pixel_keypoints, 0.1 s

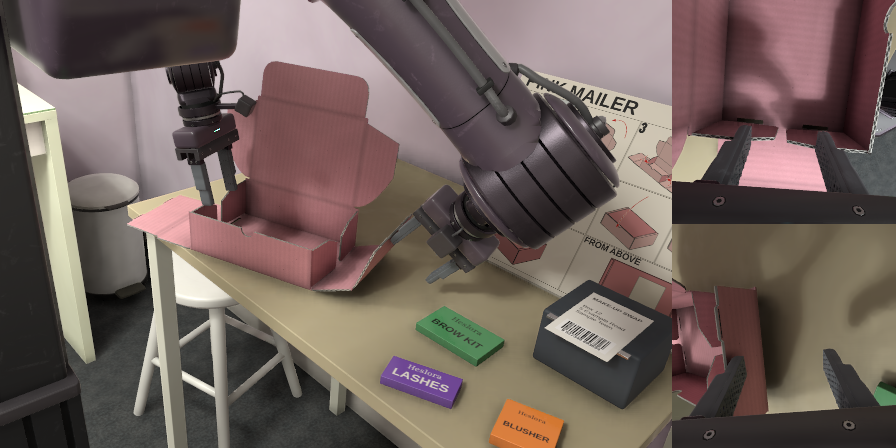R 121 48 958, -47 43 77, 67 75 -2, 68. L -199 -57 1093, 14 91 39, -45 41 -79, 57. Base. Camera 551, 5 -88 -47

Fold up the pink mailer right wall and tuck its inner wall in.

R615503519544498514576573524 L366357503366473500395446504 B500500500
